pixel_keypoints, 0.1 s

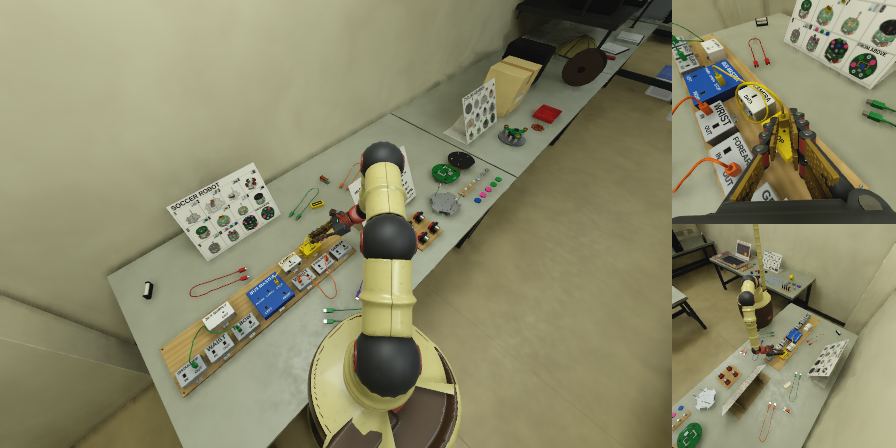R -97 65 1173, -80 45 40, -13 -78 61, 15. Base. Camera 1084, 0 -60 -80

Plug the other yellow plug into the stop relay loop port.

R499503503478524507477518499 B500500500
